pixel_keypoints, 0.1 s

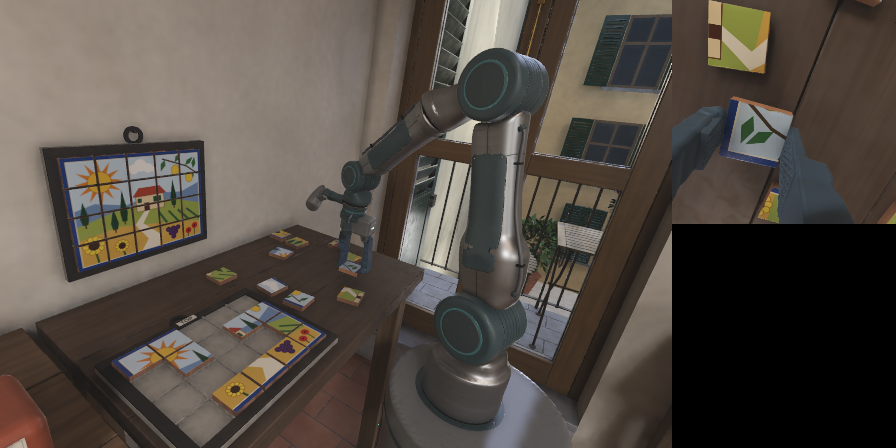R 23 105 941, -16 91 38, -85 -32 41, 54. Base. Camera 1332, 10 -93 -35

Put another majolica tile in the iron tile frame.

R500498467505565474482555458 B500500500
